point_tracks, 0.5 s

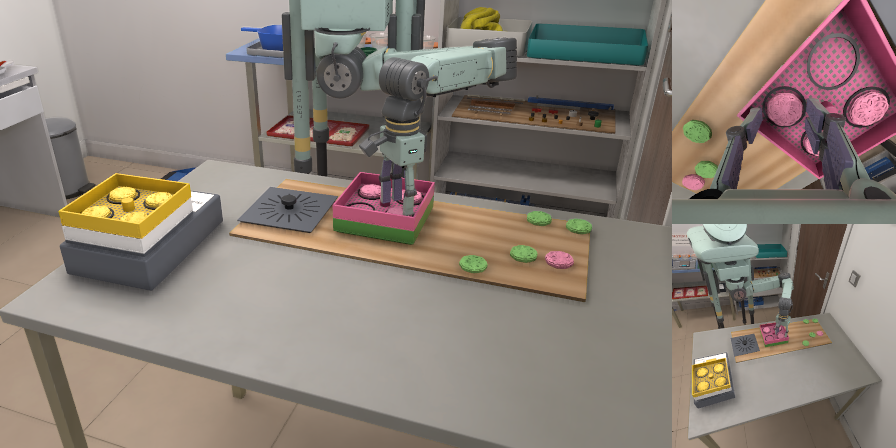R 127 -48 1250, 2 87 49, -41 -44 80, 56. Base. Camera 656, -2 -87 -49
0: (400.6, 142.9, 1.191)
1: (408.2, 207.1, 1.219)
2: (389.6, 191.5, 1.280)
base: (0.000, 0.000, 0.000)

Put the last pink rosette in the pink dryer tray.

0: (440.5, 127.6, 1.147)
1: (444.6, 195.7, 1.171)
2: (429.2, 178.3, 1.239)
